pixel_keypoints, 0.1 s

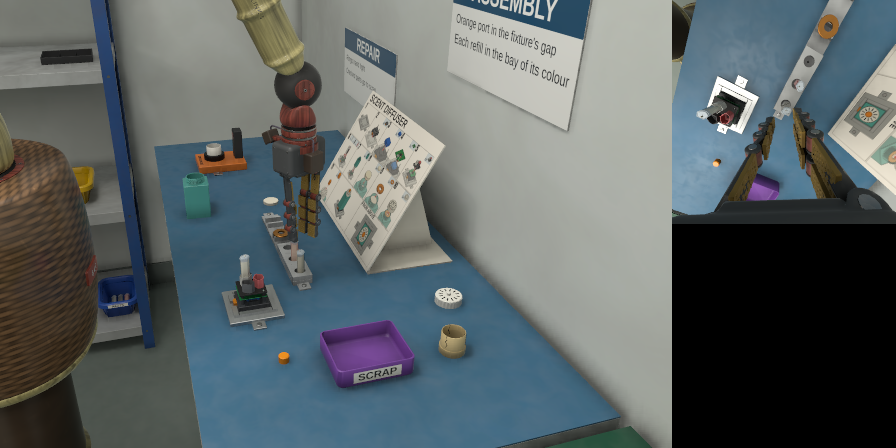R -68 8 1211, -1 90 45, 67 -32 66, 29. Base. Camera 670, 1 -89 -45

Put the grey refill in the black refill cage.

R464425505456517505474504505 B500500500
